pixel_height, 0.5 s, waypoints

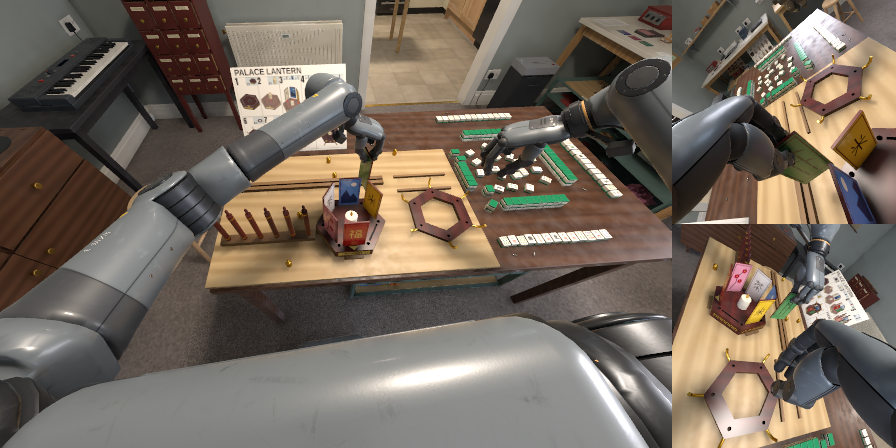R 380 380 392, 0 100 1, -90 -1 44, 11, tips 17 33 123, 25 60 125, 6 60 124, -13 40 67. L 90 441 504, 3 100 5, -96 5 -26, 0, tips 17 -39 123, 24 -55 124, 6 -54 124, -13 -42 57. Base. Head -8 58. Camera 646, 0 84 53, 100 0 0

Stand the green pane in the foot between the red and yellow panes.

R495169267500500500499t500500500i500499500m500499500r500500500 L397177206502544500500t505470484i499517492m500516491r500501500 B500500500
